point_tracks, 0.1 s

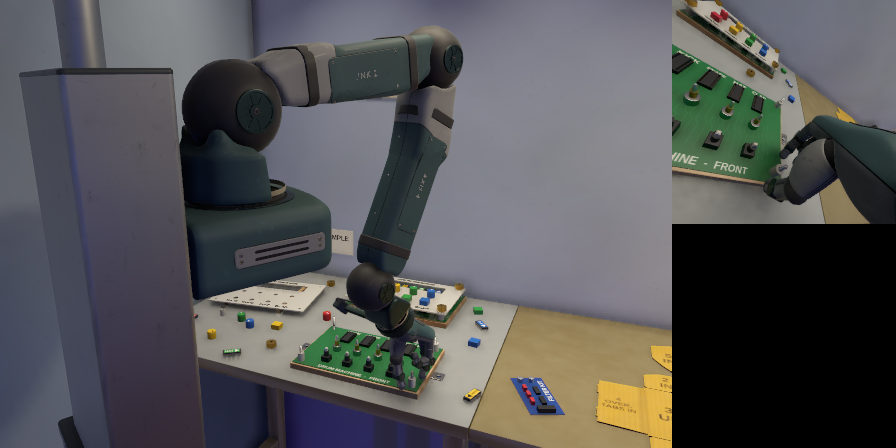R 137 274 975, 1 96 26, 79 -17 59, 21, tips 15 21 124, 15 73 126, 6 43 73. Base. Camera 550, -1 -97 -26
0: (412.9, 314.1, 0.944)
1: (403.1, 379.7, 0.963)
2: (419.3, 371.9, 0.988)
3: (0.015, 0.021, 0.124)
4: (0.015, 0.073, 0.126)
5: (0.006, 0.043, 0.073)
base: (0.000, 0.000, 0.000)

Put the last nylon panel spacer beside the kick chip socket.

0: (413.0, 307.7, 0.941)
1: (403.3, 373.7, 0.960)
2: (419.4, 366.1, 0.984)
3: (0.015, 0.022, 0.124)
4: (0.015, 0.072, 0.126)
